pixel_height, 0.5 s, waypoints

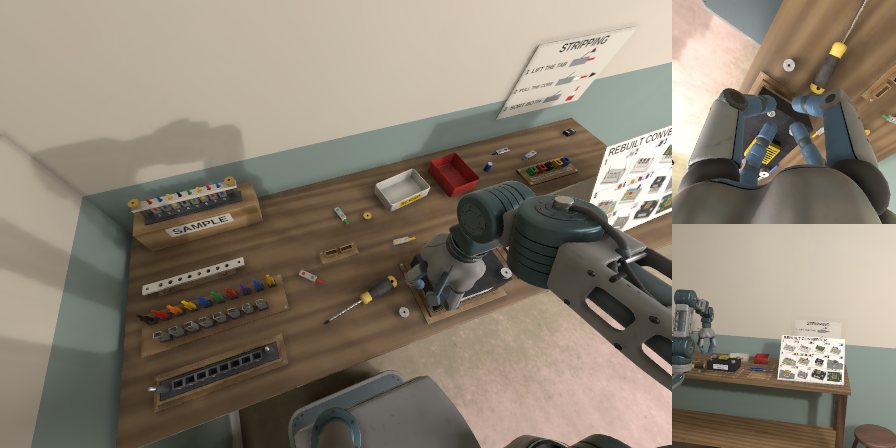R 208 552 201, -1 100 0, -14 0 99, 36, tips 0 -27 157, 28 0 158, 0 27 157, -28 0 157. Base. Head 70 58. Camera 696, 0 85 53, 100 0 0

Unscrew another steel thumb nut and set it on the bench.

R454260144499623500500t500500500i501500500m500500500r501500500 B500500500 E500500
